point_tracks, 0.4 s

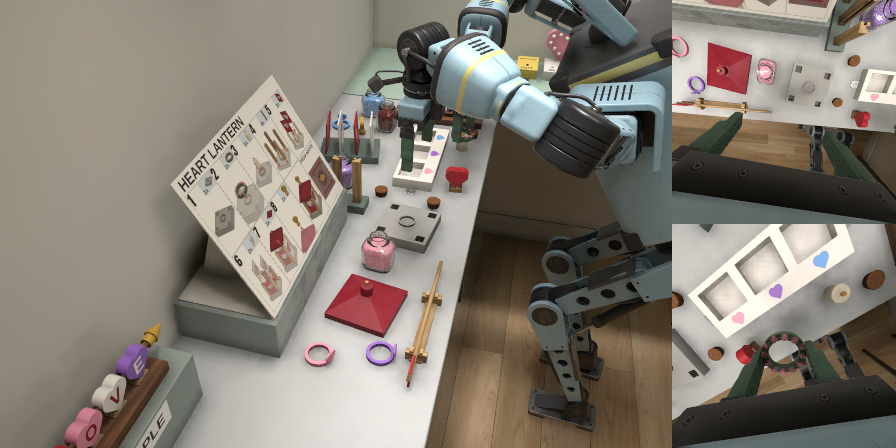R 318 -230 1531, 3 79 61, 60 -50 62, 56. L 158 -145 1190, 3 79 61, 42 -57 71, 110. Base. Camera 889, -3 -79 -61
0: (467.2, 86.4, 1.458)
1: (455.0, 137.2, 1.508)
2: (469.4, 124.8, 1.555)
10: (419.8, 91.7, 1.116)
11: (426.8, 133.0, 1.236)
12: (405.2, 165.3, 1.143)
base: (0.000, 0.000, 0.000)

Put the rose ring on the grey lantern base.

0: (467.5, 83.3, 1.453)
1: (455.6, 134.2, 1.504)
2: (469.7, 122.1, 1.550)
10: (419.9, 91.5, 1.116)
11: (426.8, 132.9, 1.236)
12: (405.2, 165.2, 1.143)
